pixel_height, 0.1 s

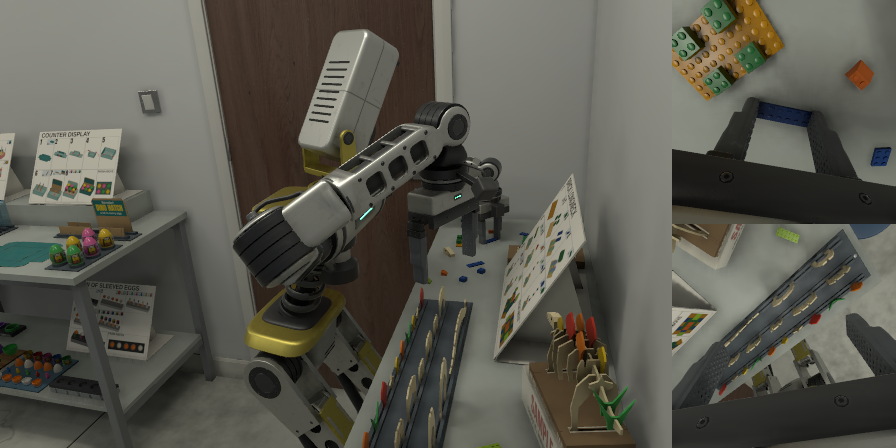R 134 353 759, 0 100 0, -74 0 -68, 110. L 399 638 1510, 0 100 0, 89 0 46, 47. Base. Camera 651, -3 34 94, 100 10 0

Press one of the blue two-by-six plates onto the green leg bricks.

L489236013500500500490 B500500500
